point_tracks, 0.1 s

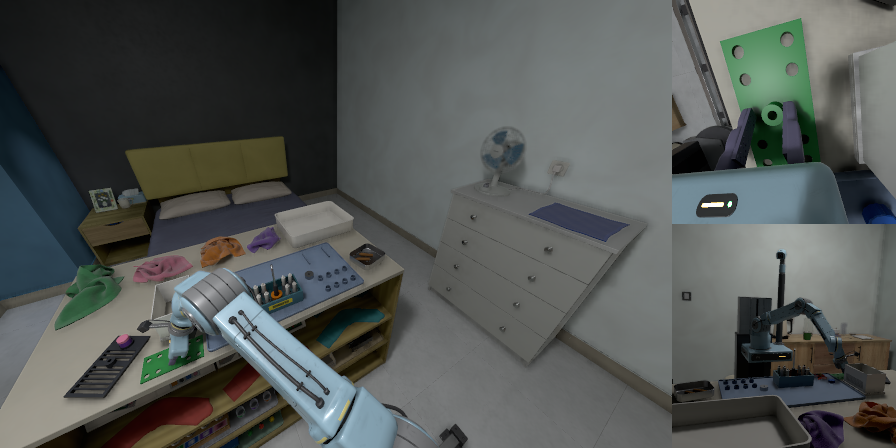R -514 398 720, -43 87 23, -49 -44 75, 33. Base. Camera 729, 0 -86 -50
0: (182.9, 319.7, 0.692)
1: (171.9, 356.6, 0.700)
2: (172.7, 342.2, 0.740)
base: (0.000, 0.000, 0.000)

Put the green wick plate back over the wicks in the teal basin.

0: (182.8, 319.5, 0.692)
1: (171.9, 353.8, 0.706)
2: (172.5, 344.3, 0.733)
